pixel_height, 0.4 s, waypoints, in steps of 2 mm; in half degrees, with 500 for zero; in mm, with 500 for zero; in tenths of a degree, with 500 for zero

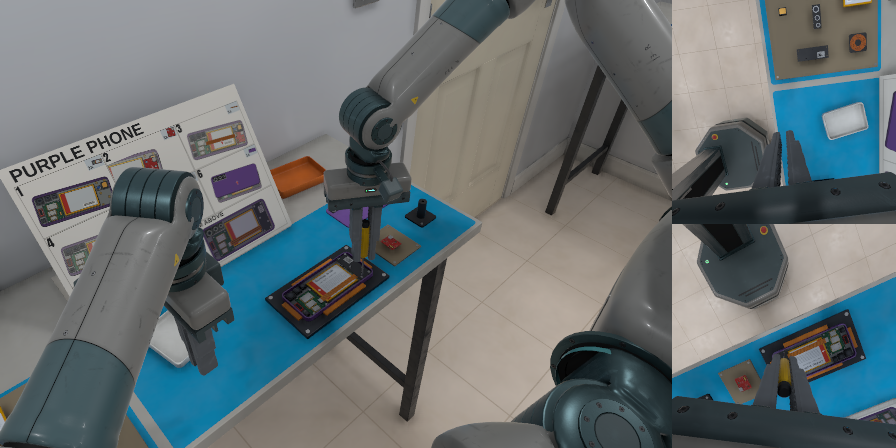R 50 613 630, 0 100 0, -98 0 -18, 14. L -172 570 383, 0 100 0, -70 0 71, 9. Base. Camera 1545, 0 66 75, 100 0 0

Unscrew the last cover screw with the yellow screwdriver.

R362252464500594500486 L202358488500500500501 B500500500
